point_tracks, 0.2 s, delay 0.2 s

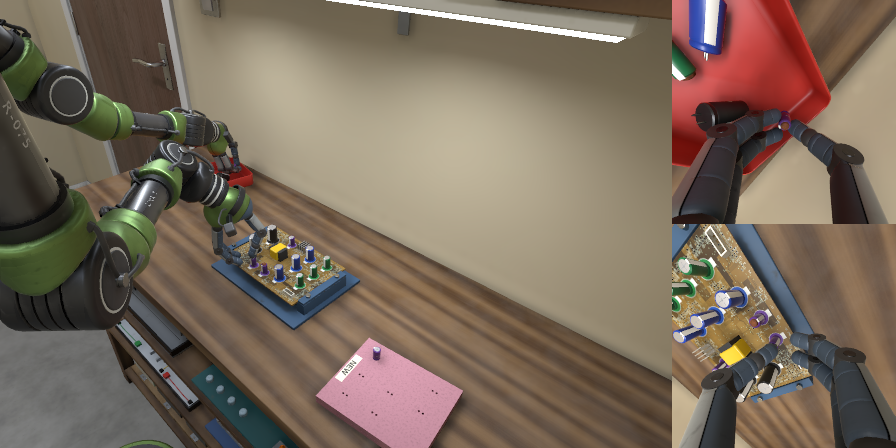R -187 60 920, 15 79 59, -93 32 -18, 14, tips 0 -16 145, 12 15 146, -12 15 147. L -297 -172 1328, 25 53 81, 13 -85 51, 5, tips 0 13 145, 12 -11 146, -12 -8 145. Base. Camera 1415, 1 -83 -56
0: (226.0, 204.3, 0.849)
1: (251.3, 249.7, 0.923)
2: (235.3, 255.2, 0.917)
3: (0.000, -0.016, 0.145)
4: (0.012, 0.015, 0.146)
5: (-0.012, 0.015, 0.147)
10: (215.4, 136.4, 1.231)
11: (235.2, 161.1, 1.335)
12: (233.1, 167.8, 1.322)
13: (0.000, 0.013, 0.145)
14: (0.012, -0.011, 0.146)
15: (-0.012, -0.008, 0.145)
base: (0.000, 0.000, 0.000)

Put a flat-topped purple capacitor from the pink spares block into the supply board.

0: (229.8, 200.0, 0.837)
1: (254.7, 246.7, 0.911)
2: (237.9, 251.8, 0.905)
3: (0.000, -0.017, 0.146)
4: (0.012, 0.016, 0.146)
5: (-0.012, 0.016, 0.147)
10: (213.6, 126.5, 1.203)
11: (234.5, 150.6, 1.310)
12: (231.1, 161.2, 1.290)
13: (0.000, 0.019, 0.145)
14: (0.012, -0.019, 0.147)
15: (-0.012, -0.016, 0.146)
